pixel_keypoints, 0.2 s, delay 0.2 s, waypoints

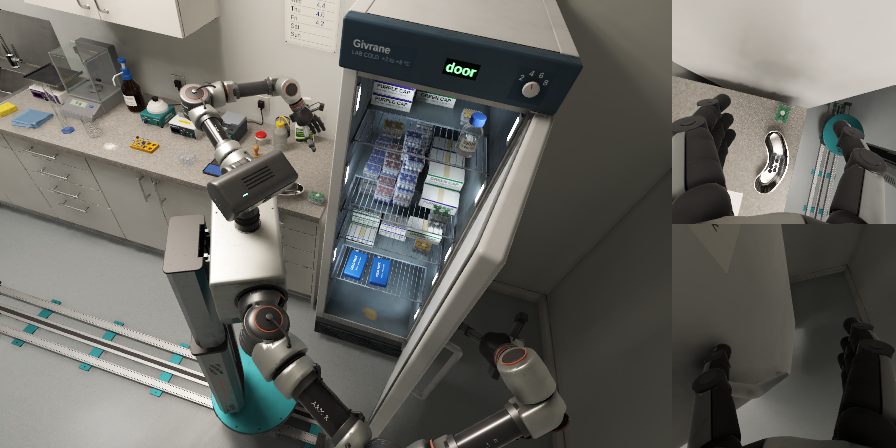R 373 277 906, 11 1 99, 91 39 -11, 126, tips 0 -74 146, 23 74 147, 0 74 147, -23 74 147. L -83 -355 1517, 41 66 63, -12 73 -68, 118, tips 0 68 145, 23 -67 147, 0 -67 146, -23 -67 146. Base. Camera 1242, 9 -67 -74

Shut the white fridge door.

R648664514604630510661656516t500495498i500500500m500500500r500500500 L466334500476384503481358497t500500500i500500500m500500500r500500500 B500500500
